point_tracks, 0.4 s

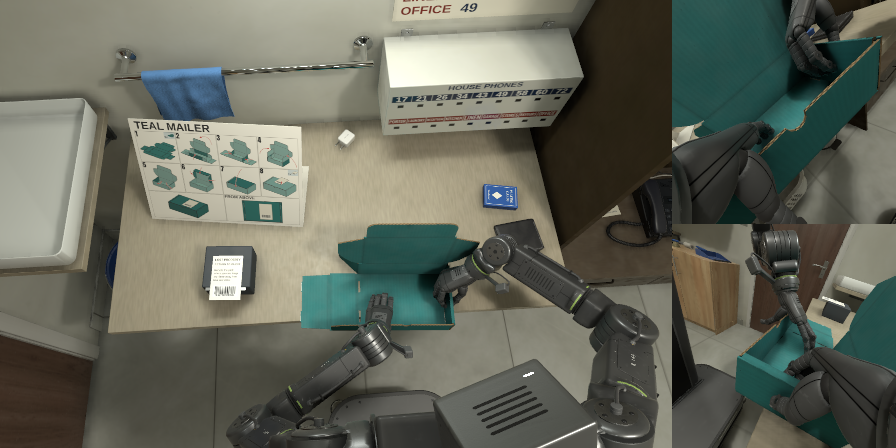R 283 198 1231, 2 73 69, -100 3 -1, 3, tips 15 33 103, 19 48 104, 4 49 104, -10 49 102, -23 49 92. L 126 260 1242, 12 48 87, -17 87 -46, 81, tips 12 31 88, 17 -110 90, 3 -112 90, -11 -111 88, -26 -105 70. Base. Camera 2052, -1 -39 -92
0: (455.0, 270.2, 1.149)
1: (452.4, 301.5, 1.231)
2: (443.2, 301.8, 1.231)
3: (0.015, 0.033, 0.103)
4: (0.019, 0.048, 0.104)
5: (0.004, 0.049, 0.104)
6: (-0.010, 0.049, 0.102)
7: (-0.023, 0.049, 0.092)
10: (383.2, 310.2, 1.137)
11: (382.3, 345.2, 1.219)
12: (387.1, 306.6, 1.265)
13: (0.012, 0.031, 0.088)
14: (0.017, -0.110, 0.090)
15: (0.003, -0.112, 0.090)
16: (-0.011, -0.111, 0.088)
17: (-0.026, -0.105, 0.070)
base: (0.000, 0.000, 0.000)

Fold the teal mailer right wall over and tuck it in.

0: (451.8, 274.2, 1.174)
1: (448.9, 304.8, 1.257)
2: (441.1, 305.0, 1.256)
3: (0.017, 0.061, 0.087)
4: (0.016, 0.035, 0.099)
5: (0.004, 0.043, 0.101)
6: (-0.010, 0.045, 0.100)
7: (-0.023, 0.049, 0.091)
10: (383.1, 310.0, 1.150)
11: (382.1, 347.7, 1.223)
12: (386.9, 310.3, 1.276)
13: (0.012, 0.032, 0.089)
15: (0.005, -0.087, 0.101)
17: (-0.026, -0.106, 0.069)
